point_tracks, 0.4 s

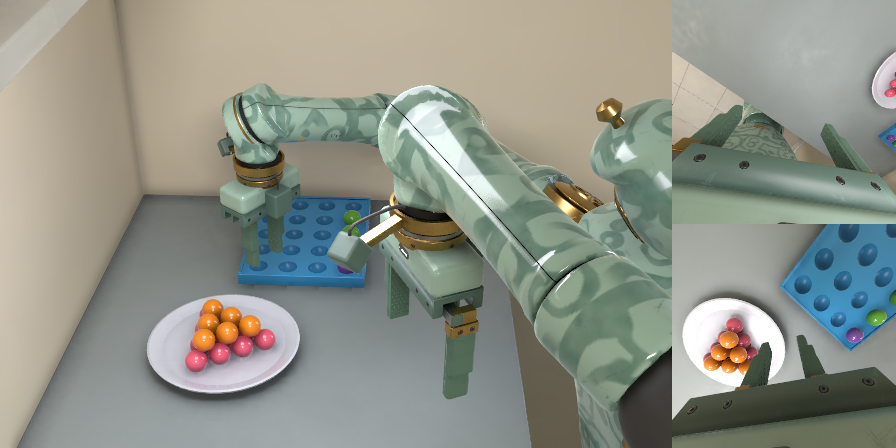R -103 37 1282, 0 84 54, 65 -41 64, 36. L 82 108 822, 2 84 53, -36 -49 79, 110. Base. Camera 813, -1 -85 -53
0: (258.8, 176.0, 1.217)
1: (249.1, 257.7, 1.264)
2: (276.7, 240.8, 1.299)
10: (429.3, 230.9, 0.757)
11: (394.9, 301.0, 0.873)
12: (457.2, 386.3, 0.770)
base: (0.000, 0.000, 0.000)

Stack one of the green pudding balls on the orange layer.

0: (306.4, 168.2, 1.277)
1: (300.7, 248.0, 1.320)
2: (316.4, 228.8, 1.363)
10: (429.7, 230.8, 0.757)
11: (395.2, 301.0, 0.873)
12: (457.4, 386.2, 0.770)
